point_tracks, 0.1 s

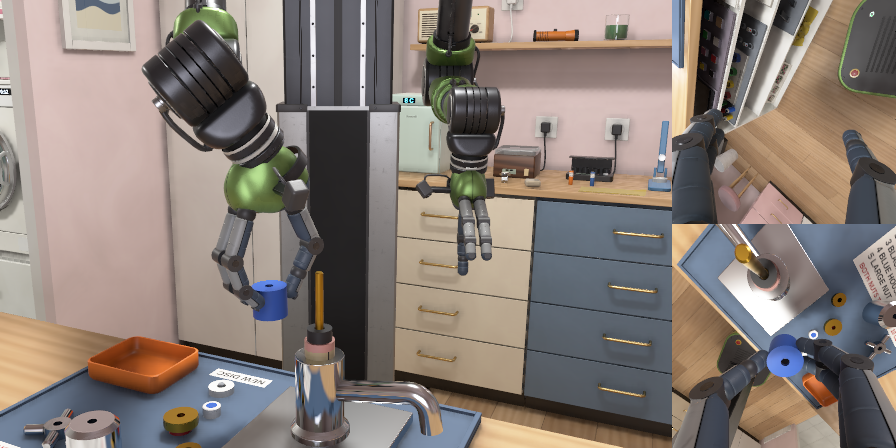R -70 69 702, 0 97 23, -85 12 -51, 29, tips 0 -24 145, 12 21 147, -12 23 147. L 213 56 1047, -2 97 -23, 3 23 97, 126, tips 0 75 145, 12 -74 147, -12 -74 147. Base. Camera 375, 0 -97 -22
0: (266.6, 176.1, 0.675)
1: (289.9, 283.6, 0.715)
2: (248.8, 291.6, 0.690)
3: (0.000, -0.024, 0.145)
4: (0.012, 0.021, 0.147)
5: (-0.012, 0.023, 0.147)
10: (466.9, 185.6, 1.074)
11: (461.9, 265.7, 1.118)
12: (477.4, 249.6, 0.976)
13: (0.000, 0.075, 0.145)
14: (0.012, -0.074, 0.147)
15: (-0.012, -0.074, 0.147)
base: (0.000, 0.000, 0.000)

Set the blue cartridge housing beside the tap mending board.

0: (255.5, 240.4, 0.709)
1: (272.3, 340.7, 0.746)
2: (245.1, 347.8, 0.728)
3: (0.000, -0.014, 0.142)
4: (0.012, 0.013, 0.145)
5: (-0.012, 0.014, 0.144)
10: (467.2, 185.8, 1.074)
11: (462.1, 265.8, 1.118)
12: (477.7, 249.9, 0.976)
